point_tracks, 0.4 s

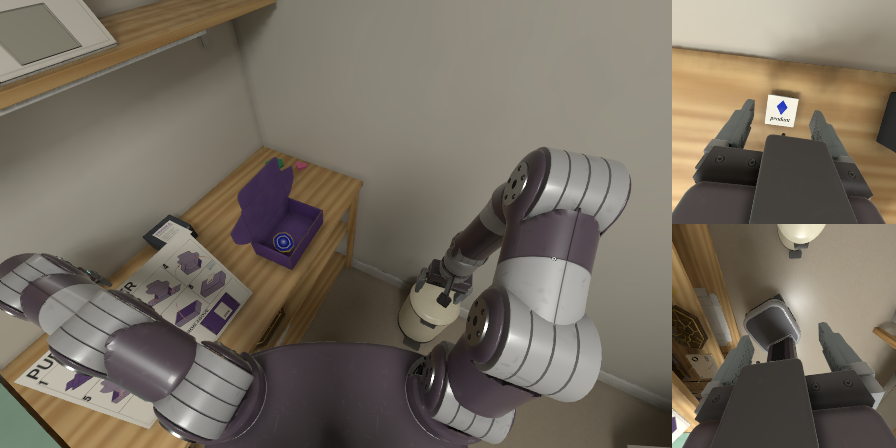R 282 190 723, 0 62 79, 94 26 -20, 94. L -737 212 782, -28 44 85, 54 -67 52, 80. Base. Head 0 52. Camera 822, 0 -61 -79
0: (451.3, 270.9, 0.629)
1: (415.5, 284.9, 0.735)
2: (457.3, 297.8, 0.711)
10: (66.3, 284.1, 0.679)
11: (106.9, 280.5, 0.808)
12: (72.7, 307.4, 0.756)
base: (0.000, 0.000, 0.000)
head: (0.001, 0.908)

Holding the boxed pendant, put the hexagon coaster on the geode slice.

0: (451.2, 270.8, 0.629)
1: (415.4, 284.9, 0.735)
2: (457.2, 297.7, 0.711)
10: (78.3, 289.4, 0.708)
11: (114.7, 285.2, 0.837)
12: (82.8, 312.0, 0.783)
base: (0.000, 0.000, -0.001)
